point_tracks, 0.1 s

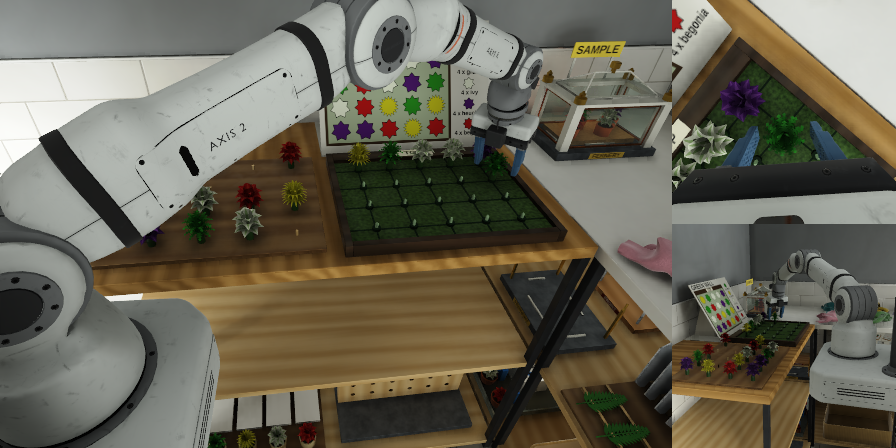R 336 -127 871, 16 63 76, 79 38 -48, 68. Base. Camera 499, 2 -78 -62
0: (504.4, 114.5, 0.779)
1: (475.7, 155.6, 0.892)
2: (516.8, 168.8, 0.849)
base: (0.000, 0.000, 0.000)

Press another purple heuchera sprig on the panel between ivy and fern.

0: (504.4, 114.6, 0.780)
1: (475.7, 155.7, 0.892)
2: (516.6, 168.9, 0.850)
